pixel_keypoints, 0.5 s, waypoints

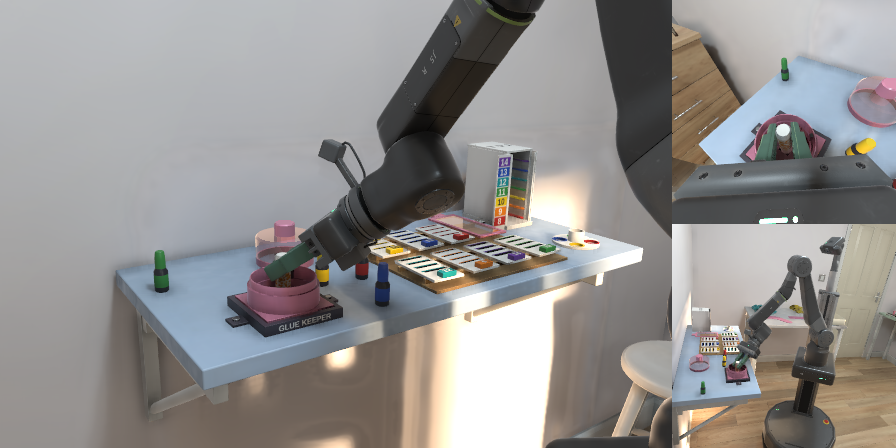R -72 55 798, -78 48 40, 31 -26 92, 18. Camera 333, 1 -96 -27

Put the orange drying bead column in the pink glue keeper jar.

R517493500435571490452550509
